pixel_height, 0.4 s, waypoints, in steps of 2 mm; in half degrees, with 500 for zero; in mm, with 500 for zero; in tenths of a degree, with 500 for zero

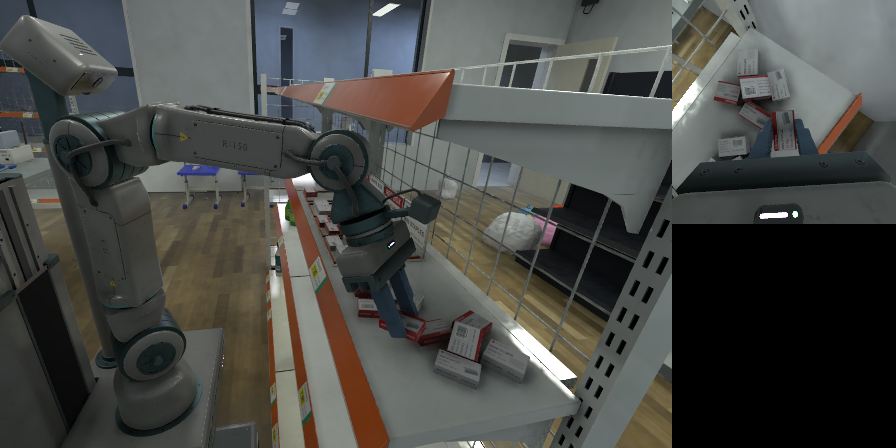R 104 273 347, 41 89 -19, -57 9 -81, 30. Base. Camera 1280, 2 38 93, 100 -5 0

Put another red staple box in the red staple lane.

R376245515517527472490 B500500500
